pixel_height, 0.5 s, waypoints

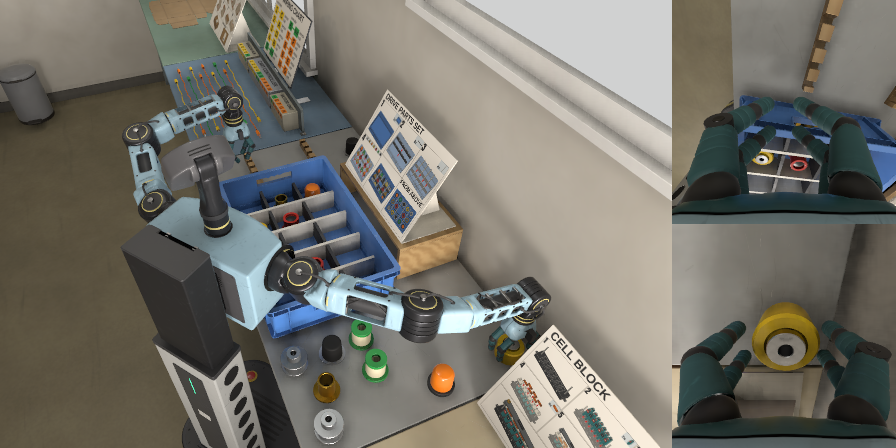R 456 1195 756, 0 100 0, 92 0 39, 79, tips 19 -47 131, 19 47 131, -19 47 131, -19 -47 131. L -349 1051 1438, 0 100 0, 84 0 54, 19, tips 19 17 131, 19 -18 131, -19 -17 131, -19 18 131. Base. Camera 1241, -1 69 72, 100 1 0

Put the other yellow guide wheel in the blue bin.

R509345044500500500471t500516500i500484500m500484500r500514500 L239154190500500500500 B500500500
